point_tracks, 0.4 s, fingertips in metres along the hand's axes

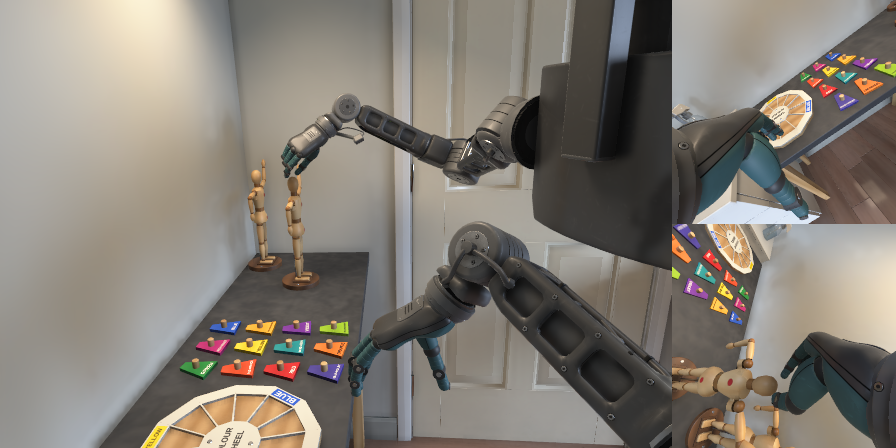R -117 -140 1182, -46 66 59, -61 25 -75, 14, tips 15 27 124, 15 67 125, 7 44 74, -10 40 66. L 91 219 611, 5 95 31, 99 0 -16, 96, tips 15 12 123, 21 -106 124, 4 -106 125, -13 -107 122. Camera 524, -5 -96 -28
0: (310.6, 137.2, 1.111)
1: (296.1, 170.5, 1.195)
2: (287.6, 172.5, 1.170)
3 thumb: (0.015, 0.027, 0.124)
4 index: (0.015, 0.067, 0.125)
5 middle: (0.007, 0.044, 0.074)
6 ring: (-0.010, 0.040, 0.066)
10: (399.6, 302.4, 0.574)
11: (442.2, 381.2, 0.601)
12: (358.8, 376.2, 0.620)
13 thumb: (0.015, 0.012, 0.123)
14 index: (0.021, -0.106, 0.124)
15 middle: (0.004, -0.106, 0.125)
16 ring: (-0.013, -0.107, 0.122)

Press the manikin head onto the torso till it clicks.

0: (319.8, 120.3, 1.079)
1: (310.9, 154.3, 1.184)
2: (288.2, 158.9, 1.117)
3 thumb: (0.015, -0.012, 0.123)
4 index: (0.015, 0.105, 0.124)
10: (399.6, 302.5, 0.574)
11: (442.2, 381.3, 0.601)
12: (358.8, 376.3, 0.620)
